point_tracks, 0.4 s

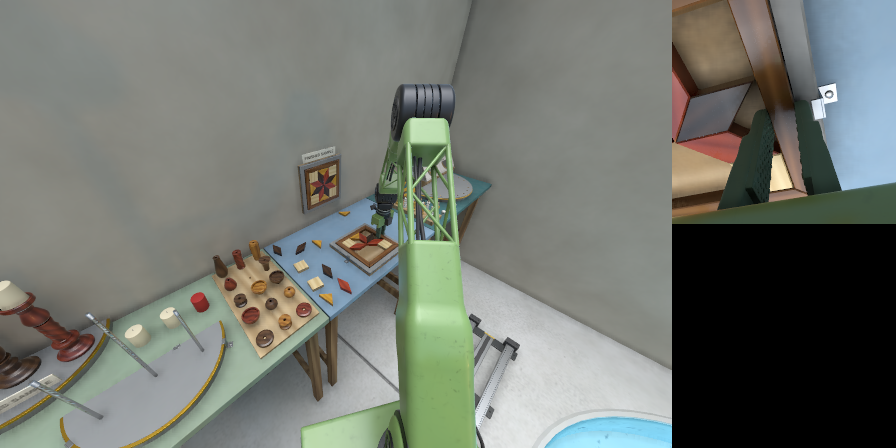R 220 61 1120, 0 81 58, 74 -39 54, 20. Base. Head -12 36. Camera 721, 0 -81 -58
0: (381.8, 215.2, 1.050)
1: (376.4, 236.9, 1.109)
2: (381.5, 233.5, 1.131)
base: (0.000, 0.000, 0.000)
head: (-0.212, 0.622)

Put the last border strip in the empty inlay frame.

0: (381.9, 215.0, 1.049)
1: (377.0, 236.3, 1.111)
2: (380.9, 233.7, 1.128)
head: (-0.210, 0.622)
